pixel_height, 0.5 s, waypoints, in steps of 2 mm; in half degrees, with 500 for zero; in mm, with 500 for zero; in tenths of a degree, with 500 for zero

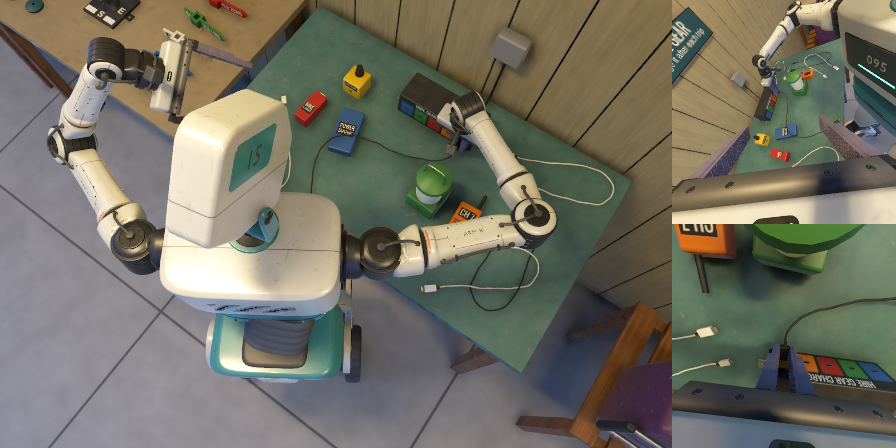R 301 1271 678, 12 98 17, -81 0 59, 16. L -228 929 609, 79 60 7, -23 40 -89, 128. Base. Camera 2095, -2 94 33, 100 3 0

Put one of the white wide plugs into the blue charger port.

R457144413499500501512 L237097583 B500500500
